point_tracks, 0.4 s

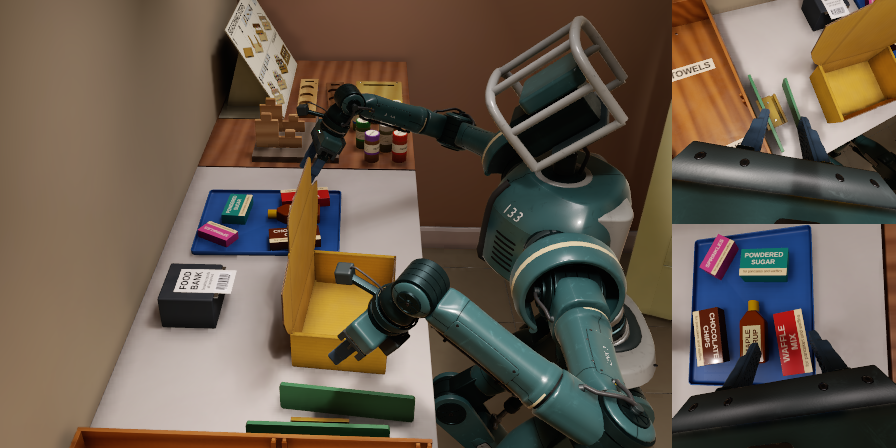R -70 -129 1853, -49 77 40, -16 -53 83, 68. L 17 185 1142, -45 49 75, 62 -44 65, 41. Base. Camera 1005, -1 -84 -55
0: (330.1, 130.0, 1.804)
1: (308.7, 179.0, 1.816)
2: (304.0, 161.9, 1.889)
10: (386.0, 314.1, 1.052)
11: (358.6, 335.0, 1.161)
12: (334.1, 356.8, 1.122)
base: (0.000, 0.000, 0.000)

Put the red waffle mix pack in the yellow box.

0: (327.3, 131.1, 1.812)
1: (306.8, 180.2, 1.827)
2: (303.1, 163.0, 1.900)
10: (386.4, 313.9, 1.052)
11: (358.9, 334.8, 1.162)
12: (334.4, 356.5, 1.122)
